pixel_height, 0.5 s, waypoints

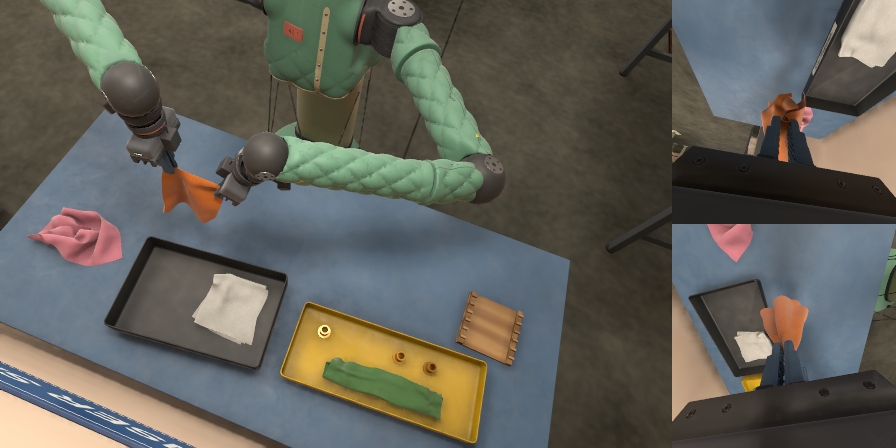R -279 767 504, 6 100 -5, 24 4 97, 4. L -178 825 486, -53 84 13, -27 -2 -96, 12. Base. Camera 1089, 8 89 45, 100 -9 0

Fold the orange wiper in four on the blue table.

R188143323502501500496 L231172238511502527495 B500499500
